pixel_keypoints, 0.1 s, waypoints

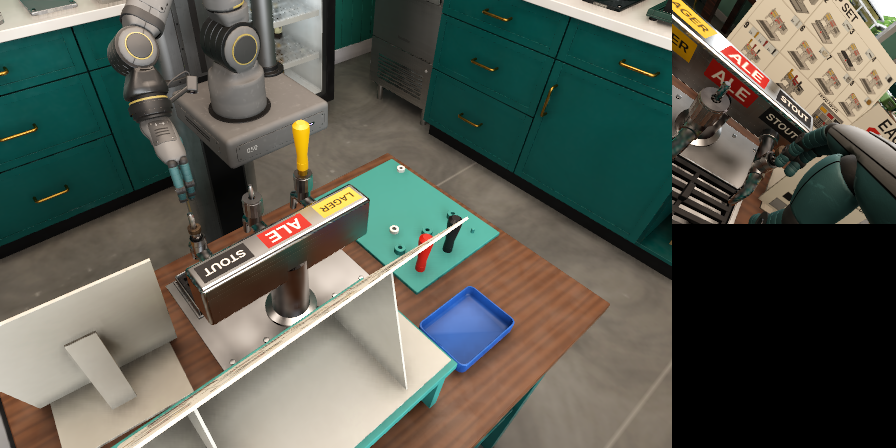R -259 -66 775, -2 71 70, 43 64 -63, 47, tips 13 9 104, 20 68 105, 5 69 105. Base. Camera 747, 2 -71 -71

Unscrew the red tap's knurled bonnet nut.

R386324470391405474404438474t500500499i501500500m500500500
